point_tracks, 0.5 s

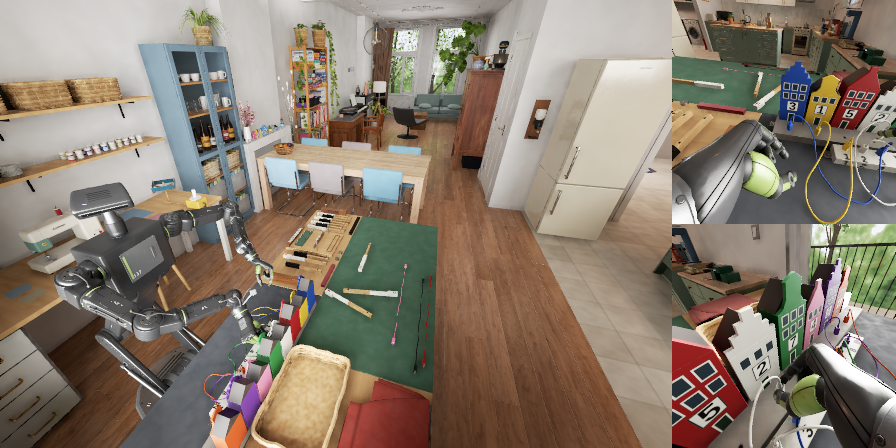R -289 478 1166, 63 64 45, 11 50 -86, 0, tips 15 38 124, 16 60 125, 7 45 63, -10 43 55, -22 42 51. L -351 298 1395, 8 98 -15, -99 7 -10, 9, tips 15 -30 124, 15 -64 125, 6 -43 74, -9 -40 66, -21 -39 59. Base. Camera 1077, -2 -86 -51
0: (243.4, 324.0, 1.113)
1: (265.9, 335.8, 1.175)
2: (265.4, 339.9, 1.157)
3: (0.015, 0.038, 0.124)
4: (0.016, 0.060, 0.125)
5: (0.007, 0.045, 0.063)
6: (-0.010, 0.043, 0.055)
7: (-0.022, 0.042, 0.051)
10: (263.5, 258.6, 1.413)
11: (261.5, 283.1, 1.394)
12: (267.5, 282.5, 1.396)
13: (0.015, -0.030, 0.124)
14: (0.015, -0.064, 0.125)
15: (0.006, -0.043, 0.074)
16: (-0.009, -0.040, 0.066)
17: (-0.021, -0.039, 0.059)
base: (0.000, 0.000, 0.000)

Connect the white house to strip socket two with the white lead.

0: (243.6, 324.7, 1.115)
1: (266.1, 336.3, 1.177)
2: (265.6, 340.5, 1.159)
3: (0.017, 0.048, 0.120)
4: (0.018, 0.049, 0.122)
6: (-0.010, 0.044, 0.055)
10: (263.5, 258.7, 1.413)
11: (261.5, 283.1, 1.393)
12: (267.5, 282.6, 1.396)
13: (0.015, -0.029, 0.124)
15: (0.006, -0.043, 0.075)
16: (-0.009, -0.041, 0.066)
17: (-0.021, -0.039, 0.060)
